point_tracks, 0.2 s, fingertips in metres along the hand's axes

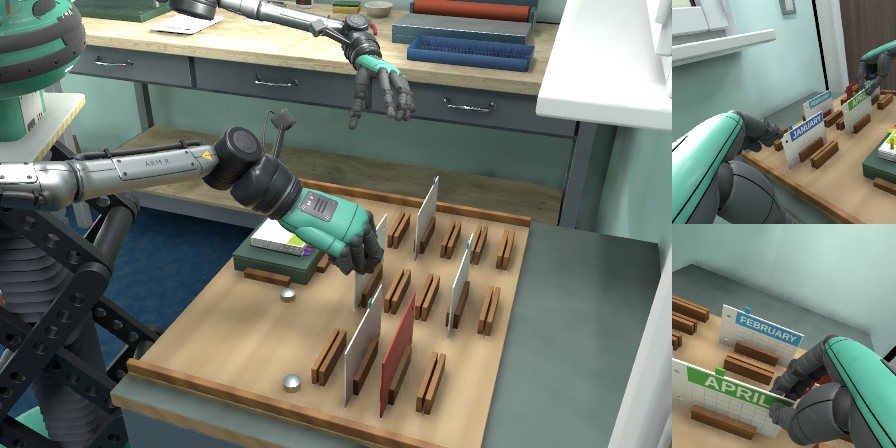R 30 48 857, 28 66 69, 90 6 -43, 0, tips 15 40 123, 23 52 125, 6 52 124, -10 40 59, -21 39 54. L 67 -192 1177, -10 99 -12, -58 4 81, 96, tips 15 12 123, 21 -106 124, 4 -106 125, -13 -107 122, -28 -104 102. Base. Camera 580, 0 -86 -52
0: (331.7, 196.8, 0.773)
1: (350.8, 259.0, 0.861)
2: (364.7, 260.3, 0.852)
3 thumb: (0.015, 0.040, 0.123)
4 index: (0.023, 0.052, 0.125)
5 middle: (0.006, 0.052, 0.124)
6 ring: (-0.010, 0.040, 0.059)
7 little: (-0.021, 0.039, 0.054)
10: (378.0, 53.9, 1.192)
11: (352.3, 122.3, 1.224)
12: (392.6, 111.2, 1.130)
13 thumb: (0.015, 0.012, 0.123)
14 index: (0.021, -0.106, 0.124)
15 middle: (0.004, -0.106, 0.125)
16 ring: (-0.013, -0.107, 0.122)
17 little: (-0.028, -0.104, 0.102)
base: (0.000, 0.000, 0.000)

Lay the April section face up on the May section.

0: (333.4, 173.3, 0.757)
1: (350.4, 239.1, 0.845)
2: (365.0, 240.6, 0.837)
3 thumb: (0.017, 0.059, 0.115)
4 index: (0.021, 0.043, 0.121)
5 middle: (0.005, 0.043, 0.120)
6 ring: (-0.010, 0.040, 0.058)
7 little: (-0.021, 0.040, 0.052)
10: (377.8, 53.8, 1.192)
11: (352.2, 122.2, 1.224)
12: (392.5, 111.1, 1.130)
